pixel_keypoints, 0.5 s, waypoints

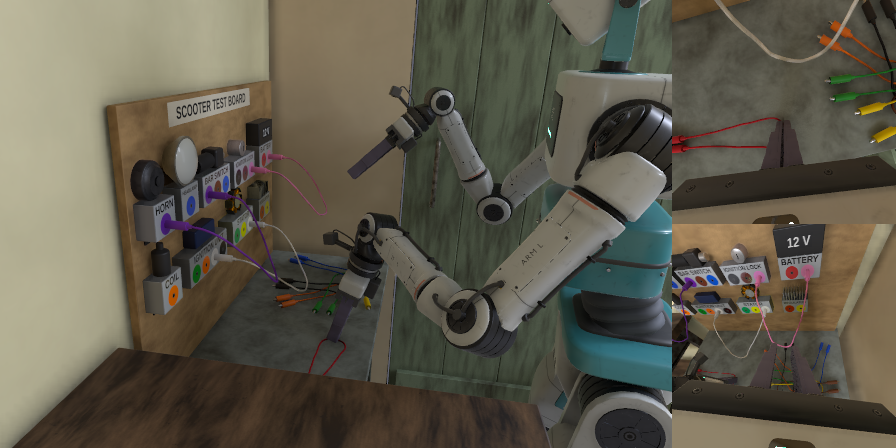R 46 -125 1211, -76 63 16, 15 -7 99, 26. L -4 233 1058, -33 86 39, 28 -30 91, 1. Base. Camera 1320, 3 -94 -33

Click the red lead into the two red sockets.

R556373500 L517578486498646484496650489 B500500500
